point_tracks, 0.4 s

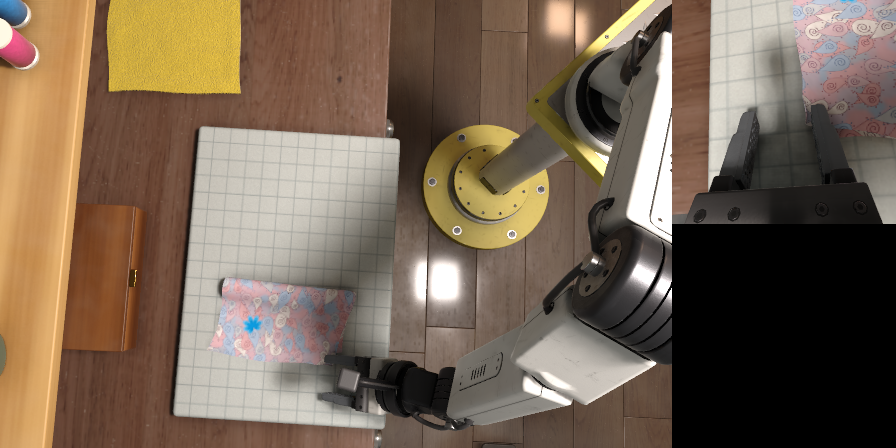R -4 213 843, -79 4 61, 7 -99 15, 40. Camera 896, 1 -12 -99
0: (407.0, 388.2, 0.769)
1: (330.8, 399.4, 0.838)
2: (333.7, 355.2, 0.847)

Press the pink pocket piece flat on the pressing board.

0: (408.9, 388.3, 0.754)
1: (332.0, 399.5, 0.825)
2: (335.0, 354.4, 0.834)
